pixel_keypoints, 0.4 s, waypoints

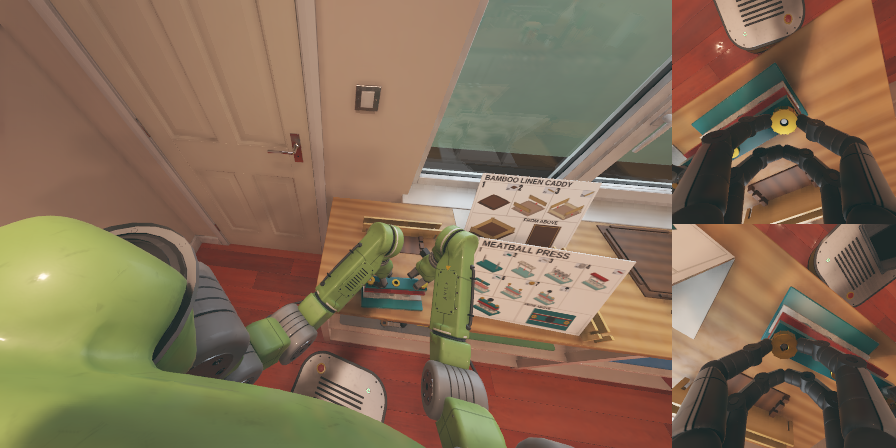R 284 184 757, -3 53 85, -88 38 -27, 23, tips 19 -19 146, 18 20 146, -18 5 141, -18 -5 141. L 128 175 763, 4 54 84, -78 -51 36, 23, tips 19 19 146, 18 -20 146, -18 -6 141, -18 4 141. Base. Camera 1625, 0 -59 -81

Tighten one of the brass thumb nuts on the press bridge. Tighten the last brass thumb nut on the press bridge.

R600559501591581488583577513t500526487i500461479m500479487r500520487 L541558492538576489539588487t500472486i500537480m500519488r500480488 B500500500
